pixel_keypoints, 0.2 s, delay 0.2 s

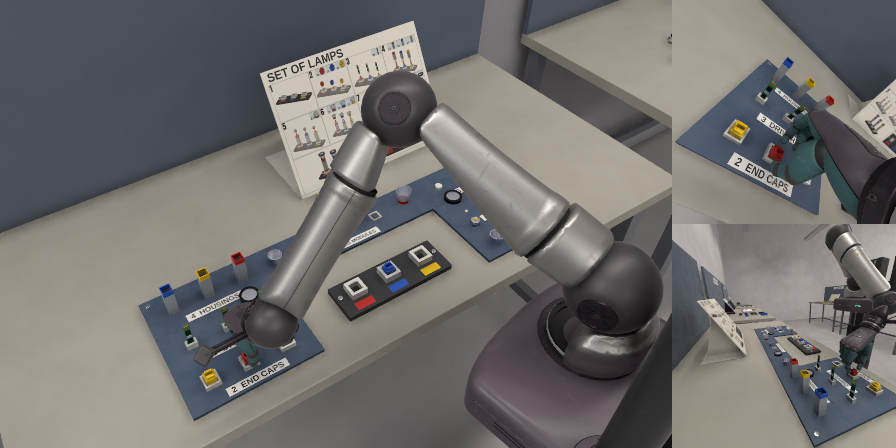R -159 228 1098, 3 71 70, -53 -58 61, 18, tips 15 23 125, 15 70 125, 7 44 74, -10 41 66, -22 39 59. Camera 962, -3 -71 -70

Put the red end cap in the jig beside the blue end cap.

R402632506414700510408685502t499510500i500491500m500499499r500500500l501500500
